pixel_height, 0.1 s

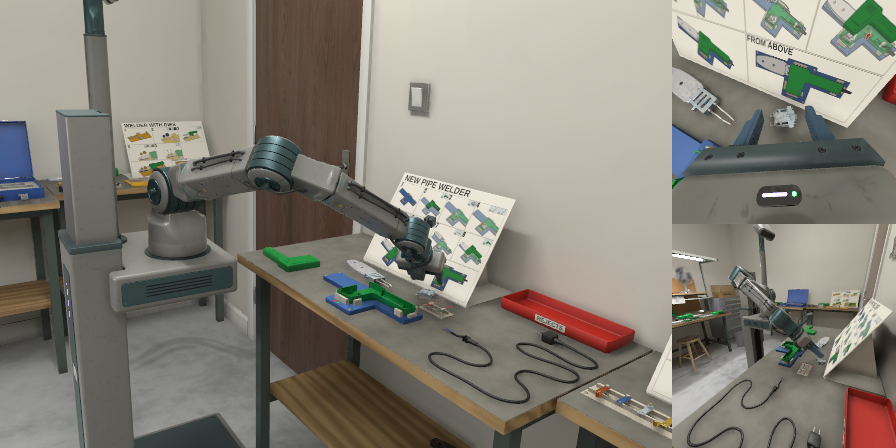R 253 515 1393, 30 68 66, 91 0 -42, 60. Base. Camera 575, 1 26 96, 100 -4 0

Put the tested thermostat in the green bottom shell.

R428278056500500500500
